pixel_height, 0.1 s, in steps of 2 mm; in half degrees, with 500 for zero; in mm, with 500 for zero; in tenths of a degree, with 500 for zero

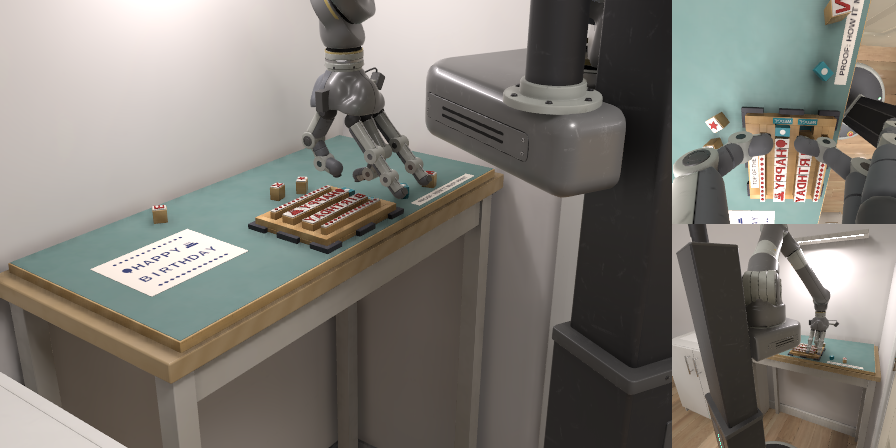R 12 460 1281, 2 100 -1, 78 -3 -62, 24, tips 0 -25 158, 30 125 157, 0 23 160, -30 121 160. Base. Camera 1387, -1 39 92, 100 1 0

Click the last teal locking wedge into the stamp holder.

R347175463500500500501t500500500i500500500m500500500r500504496 B500500500
